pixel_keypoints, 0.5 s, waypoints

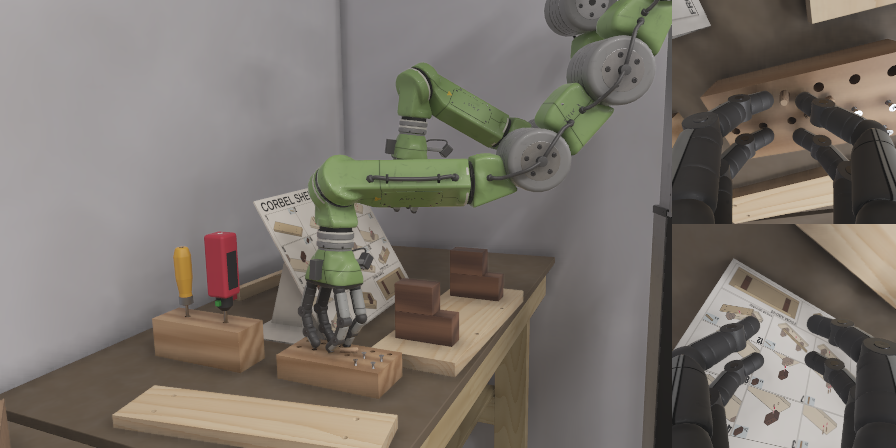R 145 -44 1363, -11 98 17, 9 17 -98, 39, tips 18 -28 147, 18 27 147, -18 27 147, -18 -27 147. L -8 187 1026, -4 99 10, 72 10 -69, 17, tips 19 17 146, 18 -17 147, -18 -17 147, -18 16 147. Base. Camera 420, -4 -98 -17

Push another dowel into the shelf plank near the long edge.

R573386500563465502568471498t500500500i500500500m500500500r500500500 L497563500500674502488668497t500496500i500505500m500506500r500494500 B500500500
